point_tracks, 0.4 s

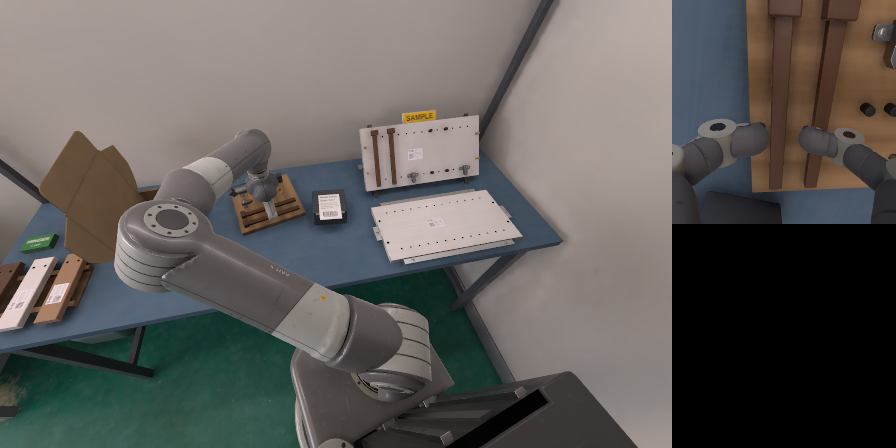R -238 -55 901, -5 53 85, -41 -78 47, 22, tips 0 -24 158, 30 125 157, 0 22 160, -30 125 157. Base. Head -23 53. Camera 747, 0 -61 -79
0: (261.7, 185.5, 0.800)
1: (270.1, 212.1, 0.891)
2: (266.7, 203.2, 0.911)
3: (0.000, -0.024, 0.158)
4: (0.030, 0.125, 0.157)
5: (0.000, 0.022, 0.160)
6: (-0.030, 0.125, 0.157)
base: (0.000, 0.000, 0.000)
head: (-0.398, 0.919)

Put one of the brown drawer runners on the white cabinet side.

0: (261.9, 187.0, 0.805)
1: (270.2, 213.2, 0.897)
2: (266.8, 204.3, 0.916)
4: (0.030, 0.126, 0.157)
6: (-0.030, 0.126, 0.157)
base: (0.000, 0.000, 0.001)
head: (-0.396, 0.919)
